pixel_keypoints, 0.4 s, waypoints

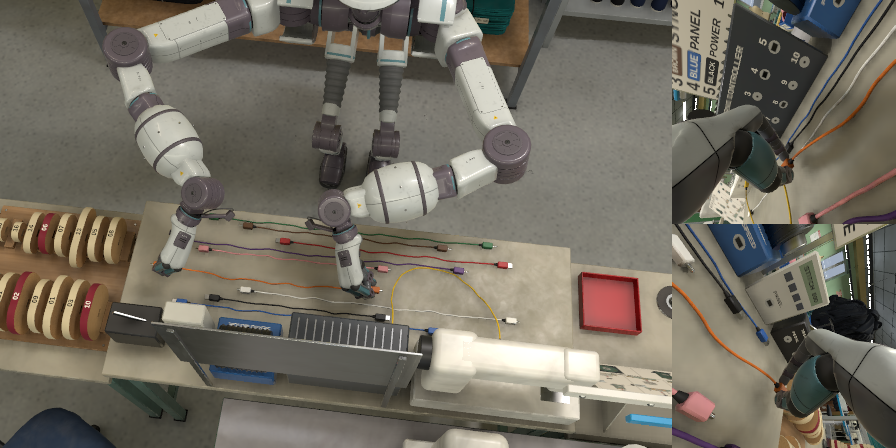R -462 105 1828, -59 34 73, -15 84 -51, 3, tips 20 41 153, 24 73 155, 9 54 83. L 90 167 1807, 55 46 69, 8 -86 51, 3, tips 21 -41 153, 24 -73 155, 9 -55 83. Base. Camera 1757, 1 -42 -91

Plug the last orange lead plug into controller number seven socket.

R350534490331552490330559492t501506498i501493498m500501499 L513560493536587492536594494t501493498i501507498m500500499 B500500500
